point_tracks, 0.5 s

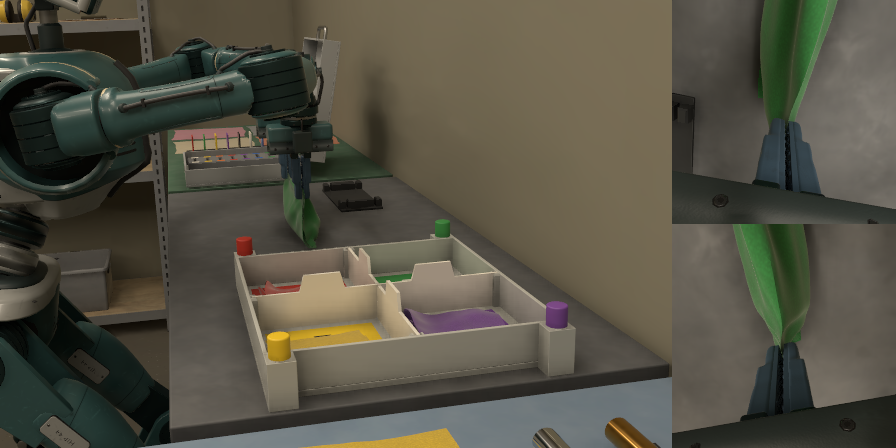R -60 -58 1427, 3 96 27, 98 -9 18, 2. L -97 -104 1606, 3 97 25, -98 8 -18, 2. Base. Camera 401, -4 -97 -25
0: (297.9, 123.2, 1.395)
1: (294.8, 191.0, 1.425)
2: (307.3, 190.0, 1.429)
10: (283.6, 110.7, 1.576)
11: (281.1, 171.3, 1.604)
12: (292.0, 170.5, 1.608)
base: (0.000, 0.000, 0.000)

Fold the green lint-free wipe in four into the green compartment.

0: (277.8, 139.9, 1.395)
1: (274.6, 207.4, 1.425)
2: (288.1, 206.3, 1.430)
10: (265.7, 125.7, 1.576)
11: (263.7, 185.9, 1.605)
12: (273.8, 185.2, 1.609)
